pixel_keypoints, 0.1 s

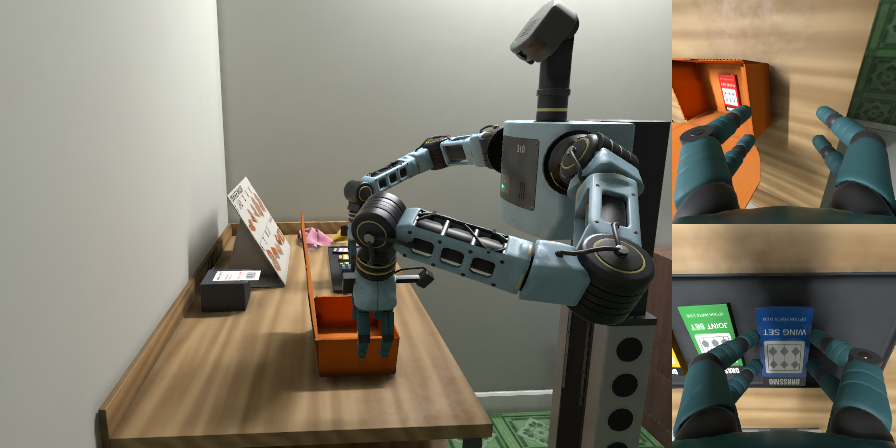R 67 123 1523, 1 98 22, 5 22 -97, 49, tips 19 -32 130, 19 33 131, -19 33 131, -19 -32 131. L 57 179 848, -2 82 57, 6 57 -82, 67, tips 19 41 131, 19 -42 131, -19 -42 131, -19 42 131. Base. Camera 490, -1 -98 -22

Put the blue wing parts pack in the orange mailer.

R521483489521538485522547494t500512498i500480495m500480495r500519495 L538576500536690497530628502t500500500i500500500m500500500r500501500 B500500500
